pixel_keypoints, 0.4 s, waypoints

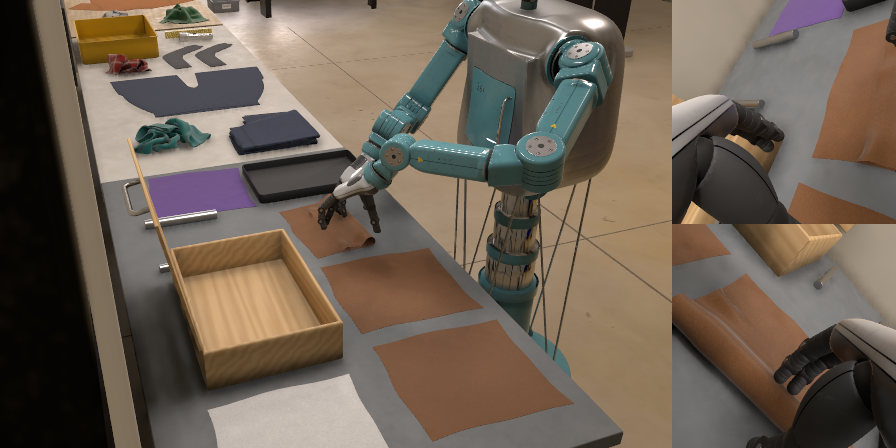R 47 -40 1826, -1 88 48, -87 23 -44, 53, tips 15 13 124, 22 80 126, 4 81 126. L 33 3 1615, 0 87 49, 97 12 -22, 96, tips 15 12 123, 21 -106 124, 5 -106 125. Base. Camera 1736, 0 -87 -48

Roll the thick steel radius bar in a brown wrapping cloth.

R519411501529471500507481502t500500500i499498499m501496499 L514428500t500500500i500500500m500500500
